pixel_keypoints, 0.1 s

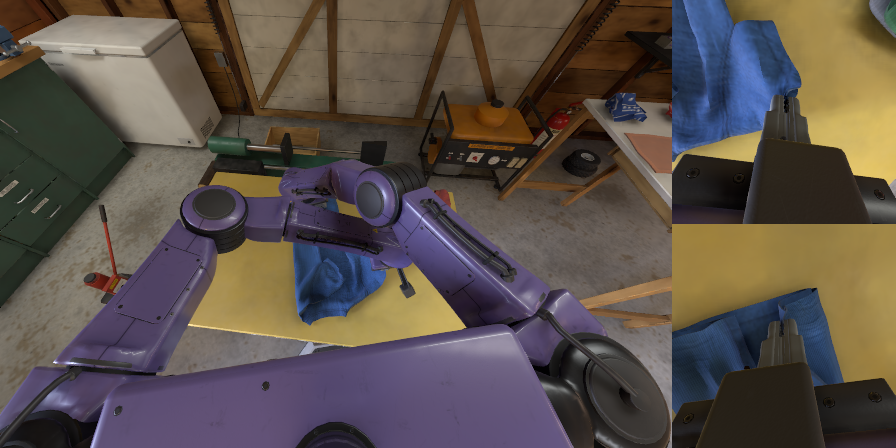R -50 -74 817, 30 16 94, 94 -19 -27, 2. L 140 119 650, 7 37 93, 99 -15 -1, 3. Base. Head -8 58. Camera 679, 0 -53 -85

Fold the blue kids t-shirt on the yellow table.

R472454500482470502489467498 L548546472550558475539561478 B500500500
